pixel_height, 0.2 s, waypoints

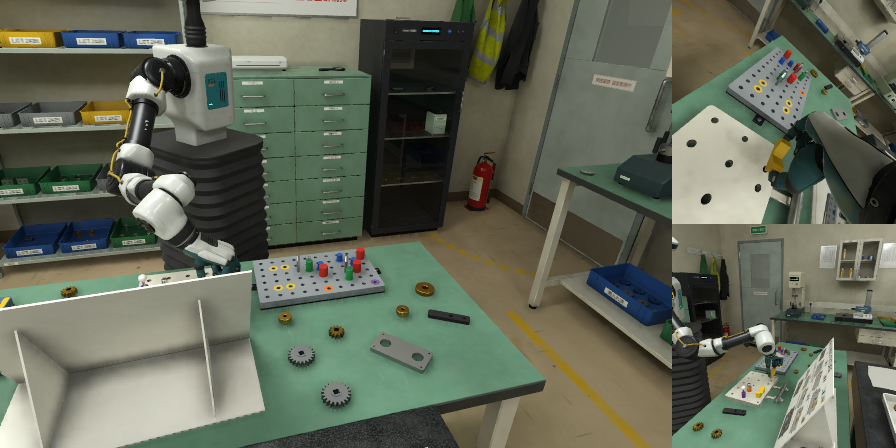R -251 559 803, 0 100 0, 97 0 26, 30, tips 15 15 124, 15 76 126, 6 44 67, -9 40 59, -21 40 54. Base. Camera 624, 1 45 89, 100 -3 0

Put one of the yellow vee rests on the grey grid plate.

R244276069500500500485t501523496i502478496m500500499r500500498l500500499 B500500500
